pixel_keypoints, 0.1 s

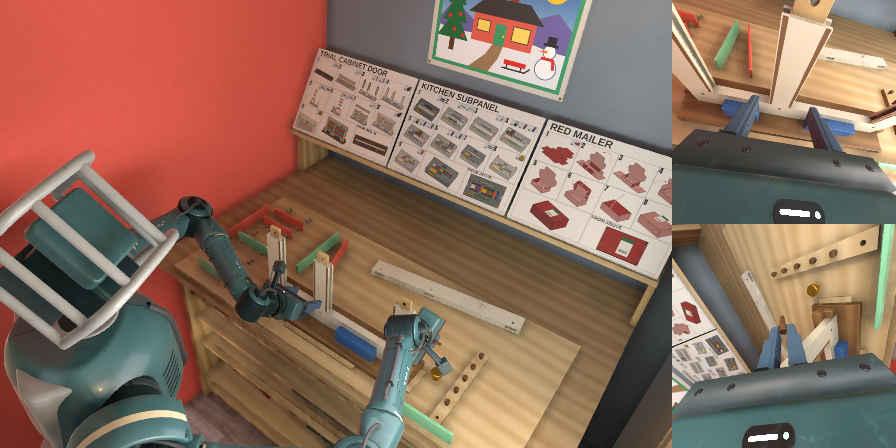R 214 258 1213, 41 26 87, -54 84 0, 11. L -77 186 1384, 52 4 86, 78 40 -49, 66. Base. Camera 1154, 3 -80 -61

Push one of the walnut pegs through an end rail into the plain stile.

R570672507589669507586681506 L440614500 B500500500
